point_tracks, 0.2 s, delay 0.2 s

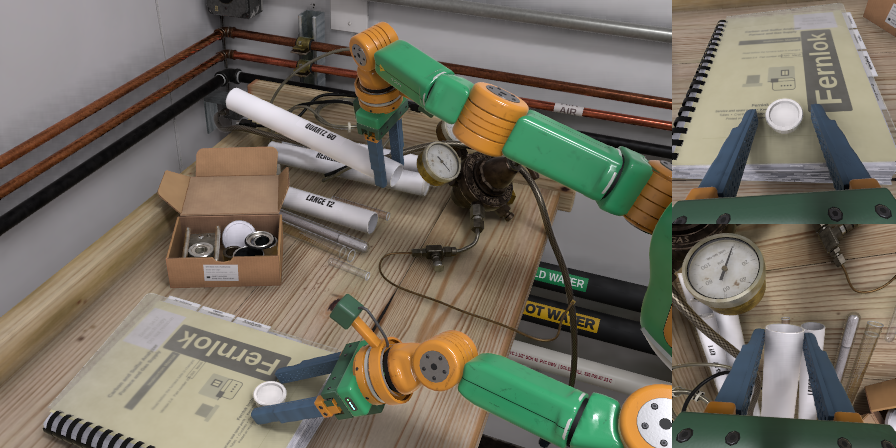R 84 -86 1127, 14 67 73, -57 66 -49, 40. L -71 200 835, -79 28 54, 35 -53 78, 56. Camera 1611, 0 -83 -56
0: (381.2, 108.7, 1.040)
1: (398.3, 156.9, 1.142)
2: (378.1, 180.3, 1.113)
10: (357.1, 376.6, 0.770)
11: (287.3, 371.2, 0.864)
12: (260.6, 417.1, 0.806)

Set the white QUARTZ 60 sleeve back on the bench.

0: (383.8, 136.4, 1.078)
1: (396.1, 188.2, 1.170)
2: (390.1, 196.4, 1.159)
10: (362.4, 373.2, 0.764)
11: (291.8, 368.4, 0.859)
12: (265.2, 414.5, 0.800)
